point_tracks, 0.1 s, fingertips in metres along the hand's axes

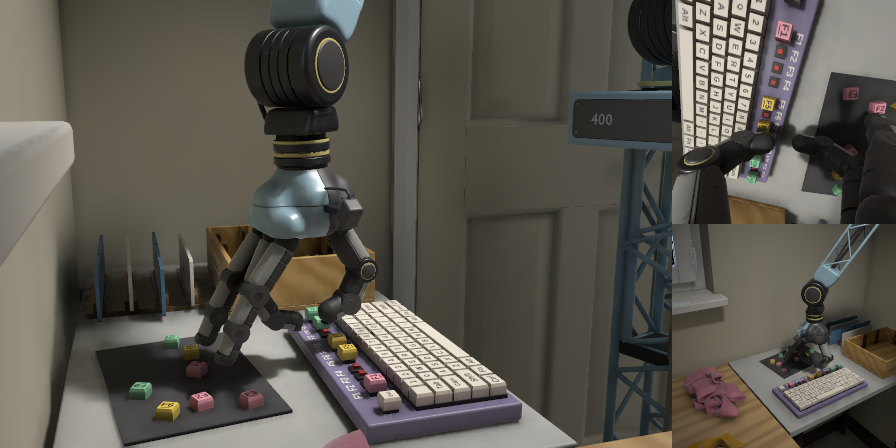R -28 110 771, 4 98 21, -88 14 -46, 20, tips 0 -23 158, 30 110 169, 0 20 160, -30 110 168. Base. Camera 306, 0 -98 -18
0: (304.1, 216.0, 0.746)
1: (325.5, 318.1, 0.780)
2: (293.5, 325.4, 0.762)
3 thumb: (0.000, -0.023, 0.158)
4 index: (0.030, 0.110, 0.169)
5 middle: (0.000, 0.020, 0.160)
6 ring: (-0.030, 0.110, 0.168)
base: (0.000, 0.000, 0.000)

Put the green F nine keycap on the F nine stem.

0: (264.8, 218.4, 0.727)
1: (284.0, 322.2, 0.765)
2: (255.7, 331.6, 0.739)
3 thumb: (0.000, -0.022, 0.158)
4 index: (0.030, 0.123, 0.159)
6 ring: (-0.030, 0.123, 0.158)
